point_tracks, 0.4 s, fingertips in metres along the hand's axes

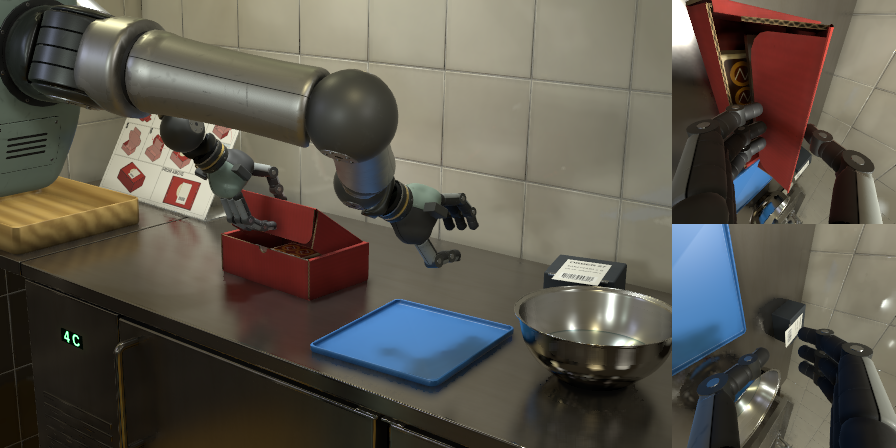R 188 22 1592, 66 35 67, 22 -94 27, 33, tips 0 -26 145, 23 25 146, 0 24 147, -23 24 146. L -121 -27 1867, 61 57 54, 49 -81 31, 40, tips 0 30 144, 23 -33 146, 0 -28 146, -23 -28 146. Base. Camera 632, 0 -96 -28
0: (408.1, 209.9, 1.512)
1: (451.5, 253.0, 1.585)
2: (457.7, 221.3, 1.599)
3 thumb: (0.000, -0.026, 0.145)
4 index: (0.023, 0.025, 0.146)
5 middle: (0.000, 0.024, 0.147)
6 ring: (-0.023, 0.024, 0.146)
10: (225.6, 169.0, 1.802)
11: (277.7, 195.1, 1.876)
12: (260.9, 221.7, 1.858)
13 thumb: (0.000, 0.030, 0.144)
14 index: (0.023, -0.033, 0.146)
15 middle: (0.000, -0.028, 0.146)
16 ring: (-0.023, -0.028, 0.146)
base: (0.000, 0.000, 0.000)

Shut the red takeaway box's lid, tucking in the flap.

0: (442.4, 203.3, 1.521)
1: (481.0, 252.0, 1.591)
2: (495.6, 222.1, 1.598)
3 thumb: (0.000, -0.026, 0.144)
5 middle: (0.000, 0.024, 0.146)
10: (225.9, 169.5, 1.803)
11: (277.8, 196.0, 1.877)
12: (261.5, 221.8, 1.859)
13 thumb: (0.000, 0.028, 0.145)
14 index: (0.023, -0.028, 0.146)
15 middle: (0.000, -0.029, 0.146)
16 ring: (-0.023, -0.029, 0.146)
